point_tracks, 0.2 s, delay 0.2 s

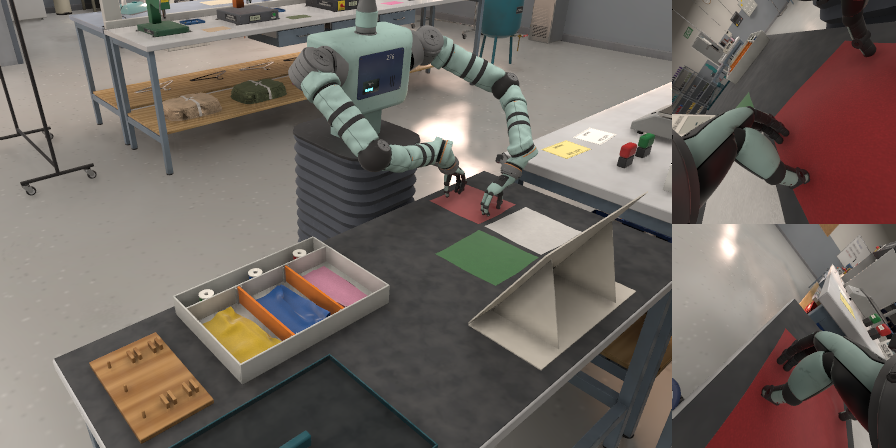R 387 -106 1876, 1 87 50, 77 -33 55, 34, tips 14 14 104, 18 61 105, 3 61 105. L 485 -46 1772, 0 87 49, 77 -31 55, 51, tips 13 -5 104, 18 -70 106, 3 -67 105. Base. Camera 856, 0 -87 -50
0: (455.5, 157.4, 1.817)
1: (446.7, 193.5, 1.862)
2: (457.4, 188.6, 1.891)
3: (0.014, 0.014, 0.104)
4: (0.018, 0.061, 0.105)
5: (0.003, 0.061, 0.105)
10: (496.0, 173.2, 1.713)
11: (497.5, 205.0, 1.792)
12: (483.5, 211.7, 1.753)
13: (0.013, -0.005, 0.104)
14: (0.018, -0.070, 0.106)
15: (0.003, -0.067, 0.105)
base: (0.000, 0.000, 0.000)

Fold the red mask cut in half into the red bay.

0: (455.5, 158.4, 1.818)
1: (447.1, 194.3, 1.864)
2: (457.3, 189.6, 1.892)
3: (0.014, 0.017, 0.104)
10: (496.1, 174.2, 1.716)
11: (495.3, 206.9, 1.788)
12: (486.0, 211.4, 1.762)
13: (0.015, -0.019, 0.104)
14: (0.018, -0.058, 0.106)
15: (0.003, -0.058, 0.105)
